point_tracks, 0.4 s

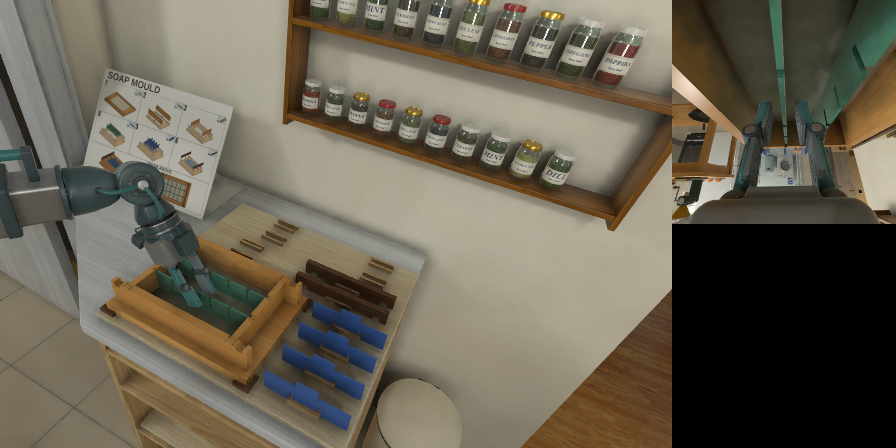R -256 129 715, 30 86 41, 42 -50 76, 26. Camera 639, 13 -79 -60
0: (168.6, 237.5, 0.666)
1: (190.2, 299.7, 0.698)
2: (207.2, 284.1, 0.733)

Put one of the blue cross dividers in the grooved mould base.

0: (189.7, 238.0, 0.612)
1: (212.2, 305.5, 0.643)
2: (229.4, 288.4, 0.678)
